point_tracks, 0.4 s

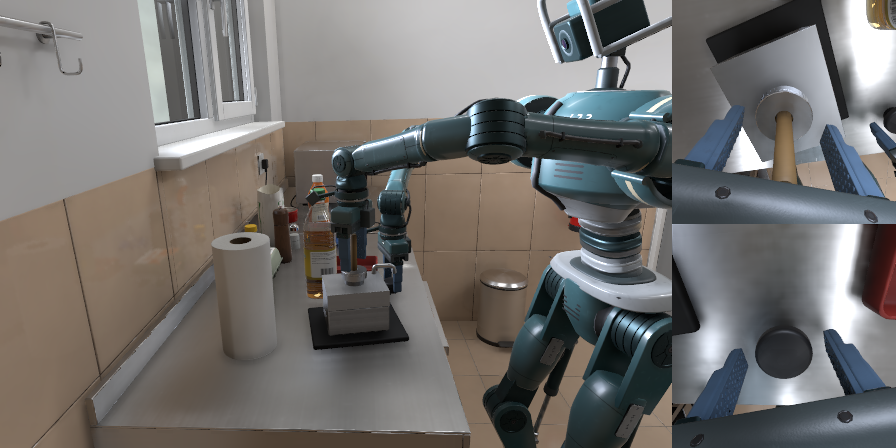R 146 147 1145, 3 96 28, -19 -27 94, 70. L 38 75 944, 4 96 28, 45 -26 85, 70. Base. Camera 1346, -3 -96 -28
0: (391.5, 235.8, 1.112)
1: (396.9, 287.0, 1.103)
2: (386.1, 273.4, 1.188)
10: (351.2, 203.4, 0.911)
11: (361.2, 251.4, 0.983)
12: (343.7, 265.4, 0.906)
base: (0.000, 0.000, 0.000)

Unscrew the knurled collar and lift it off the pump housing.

0: (390.8, 202.0, 1.099)
1: (397.1, 253.5, 1.091)
2: (384.6, 242.1, 1.175)
10: (351.7, 215.3, 0.918)
11: (361.4, 262.1, 0.990)
12: (344.2, 276.9, 0.913)
